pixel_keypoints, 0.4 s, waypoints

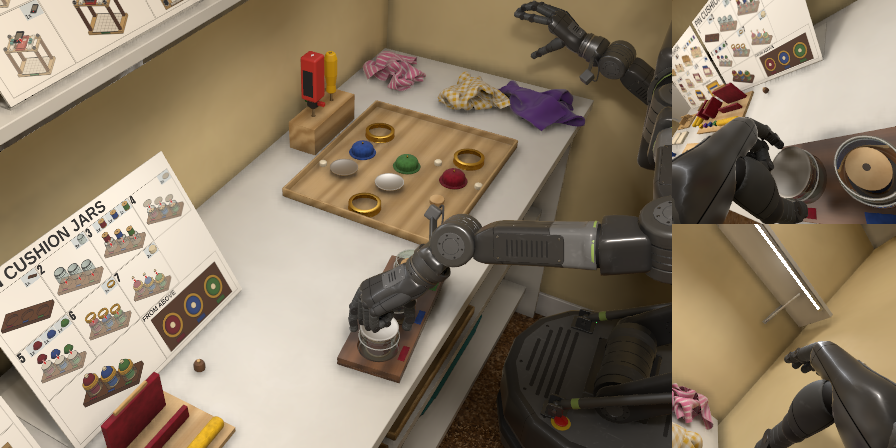R 470 -465 1920, -70 -5 72, -43 -77 -48, 96, tips 15 -12 123, 21 106 124, 4 106 125, -13 107 122, -28 104 102. L 74 168 1310, -2 78 63, 100 -1 5, 50, tips 14 -3 124, 15 -91 126, 6 -43 74, -10 -40 65, -22 -39 59. Base. Camera 1025, 0 -78 -63

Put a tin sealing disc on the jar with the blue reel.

R734207500697247500682185500t500500500i500500500r500500500 L549514519567593518523595518t500500500i500500500m500500500r500500500l500500500
